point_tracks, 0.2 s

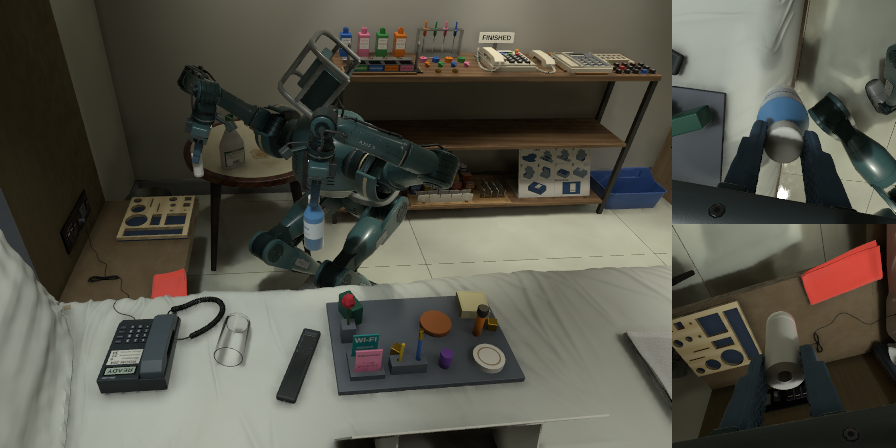R -419 -204 1497, -30 79 54, 7 58 -81, 28. L -56 -66 1270, -13 80 58, -3 -59 81, 29. Base. Camera 1547, 4 -81 -59
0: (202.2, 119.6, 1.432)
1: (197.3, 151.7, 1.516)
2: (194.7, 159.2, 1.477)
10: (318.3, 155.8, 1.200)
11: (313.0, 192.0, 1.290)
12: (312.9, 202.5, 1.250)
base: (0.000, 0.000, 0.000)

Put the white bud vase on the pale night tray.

0: (202.1, 119.3, 1.431)
1: (197.1, 151.7, 1.514)
2: (194.7, 158.8, 1.478)
10: (318.5, 155.3, 1.200)
11: (313.1, 192.1, 1.287)
12: (313.0, 201.5, 1.252)
base: (0.009, -0.015, -0.082)
